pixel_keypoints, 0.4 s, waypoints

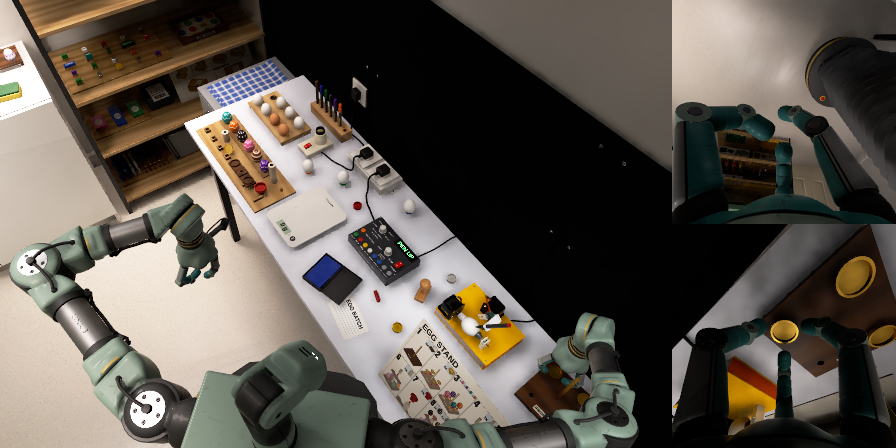R 579 380 1346, 0 58 82, -57 67 -47, 45, tips 0 -30 147, 26 15 147, -26 16 147. L -318 122 1262, 1 58 81, 98 15 -11, 10, tips 0 0 147, 16 -10 109, -16 -10 108. Base. Camera 1362, 0 -58 -81

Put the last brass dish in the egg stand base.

R715620464703634470697669463t500500500i500500500m500500500 L359532500377574500363571500t500500500i500500500m500500500 B500500500
